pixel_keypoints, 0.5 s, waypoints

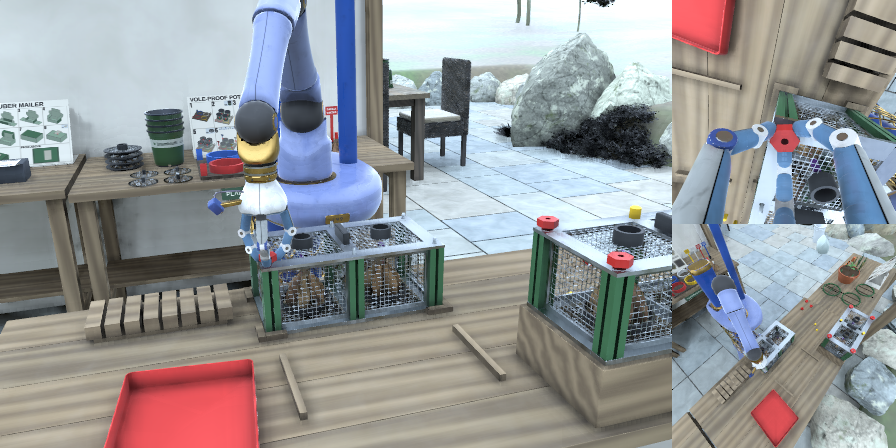R -129 60 1126, 4 94 33, 0 -33 94, 23, tips 0 -18 146, 18 9 146, -17 11 145. Base. Camera 584, -3 -94 -33

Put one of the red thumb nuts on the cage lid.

R427454500427553498436539501t500497500i502501500m497502500 B500500500
